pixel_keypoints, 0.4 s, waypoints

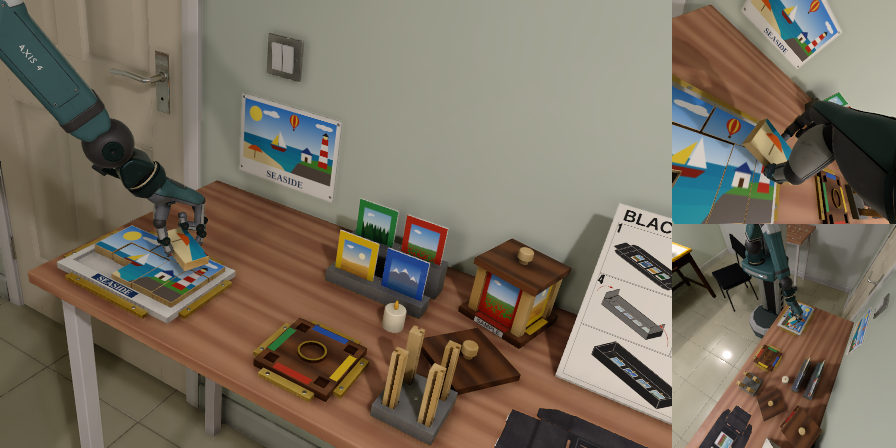R -270 33 1094, -1 91 40, 78 -25 57, 27, tips 15 17 124, 16 74 125, 6 44 63. Base. Camera 664, 11 -87 -48

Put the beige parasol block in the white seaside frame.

R272422513278521511292512507t501514498i501487498m500500500
